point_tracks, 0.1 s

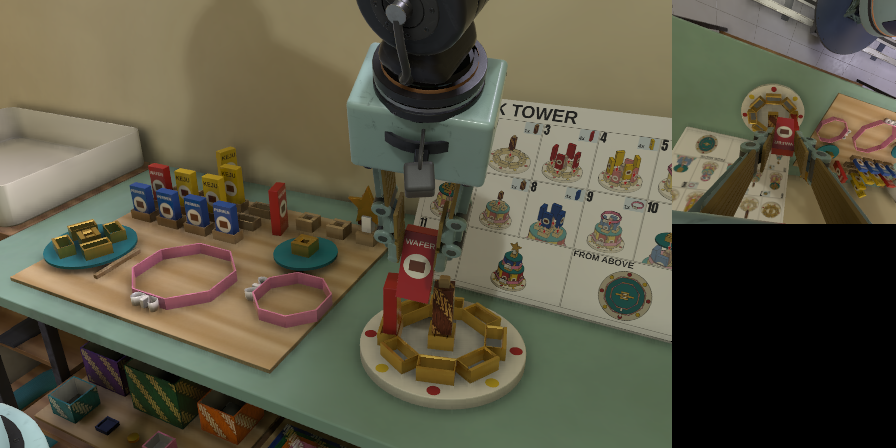R 93 22 710, 8 58 81, -95 -20 23, 39. Camera 551, -4 -89 -45
0: (422.2, 174.1, 0.612)
1: (444.5, 248.3, 0.703)
2: (392.9, 237.6, 0.717)

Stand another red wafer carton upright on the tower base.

0: (434.5, 204.8, 0.607)
1: (461.9, 270.5, 0.698)
2: (412.2, 265.3, 0.711)
